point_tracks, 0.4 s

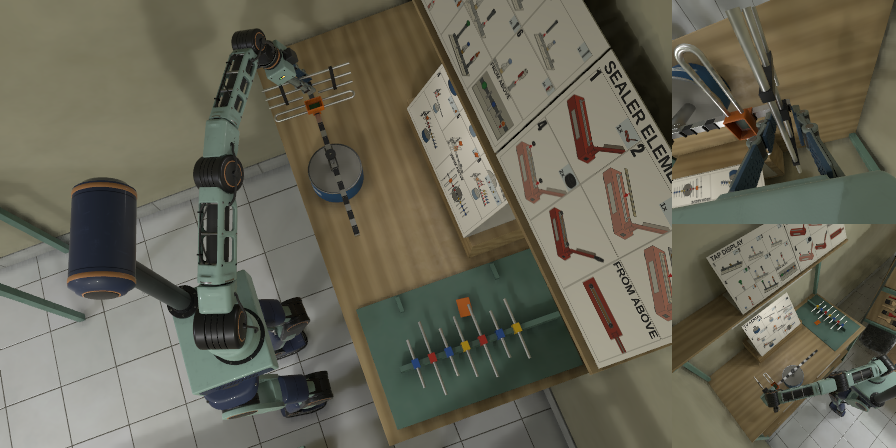R -84 -405 1828, 47 17 86, -29 -90 33, 29. Base. Camera 1782, -11 -31 -94
0: (283.0, 66.5, 1.725)
1: (308.1, 89.5, 1.820)
2: (303.3, 75.4, 1.837)
base: (0.000, 0.000, 0.000)

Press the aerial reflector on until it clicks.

0: (281.1, 65.7, 1.720)
1: (306.3, 88.9, 1.815)
2: (301.7, 74.7, 1.832)
